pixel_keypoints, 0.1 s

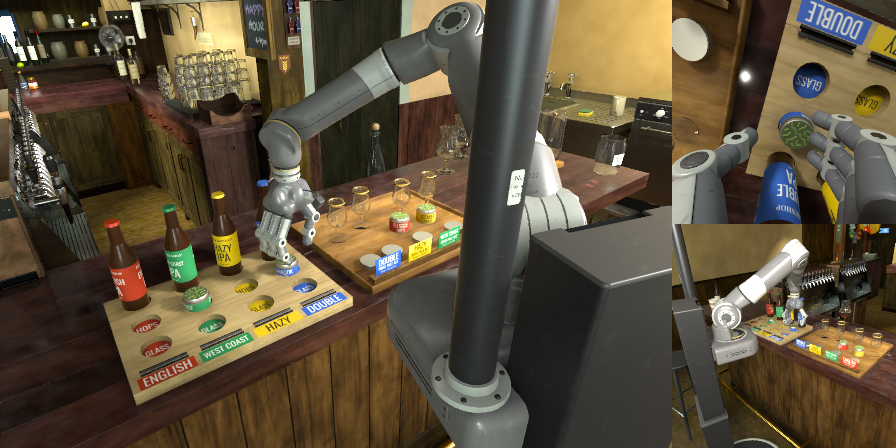R -104 51 1073, 4 89 46, -66 36 -66, 69, tips 0 -47 176, 30 45 178, 0 45 178, -30 45 178. Base. Camera 622, -4 -89 -46

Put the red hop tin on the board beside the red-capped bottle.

R473453517488510513463529520t500501500i500499500m500499500r500499500 B500500500
